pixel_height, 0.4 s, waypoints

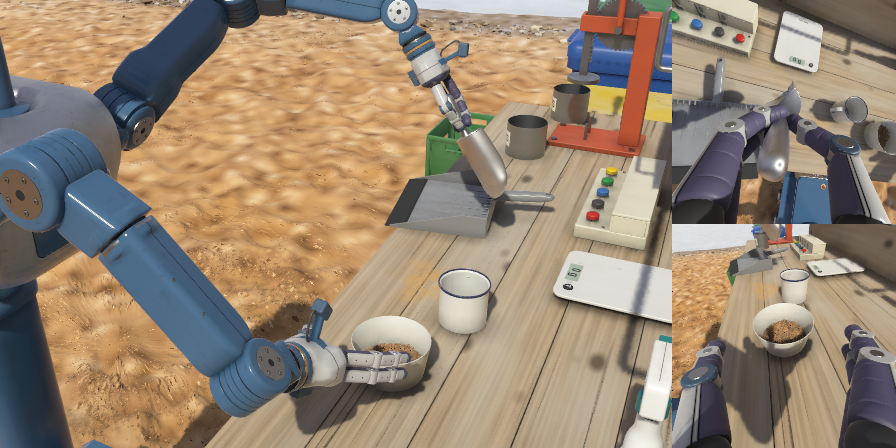R 9 653 828, 51 42 75, 82 0 -57, 126, tips 0 -76 146, 12 74 147, -12 74 147. L 224 513 1331, 47 81 -34, -32 -20 -93, 1, tips 0 11 144, 12 -4 145, -12 -11 146. Camera 768, -1 48 88, 100 3 0

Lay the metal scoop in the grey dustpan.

R349343127499500501500t500500500i500501500m500500500 L462108247523470498499t500491496i500498501m500518491
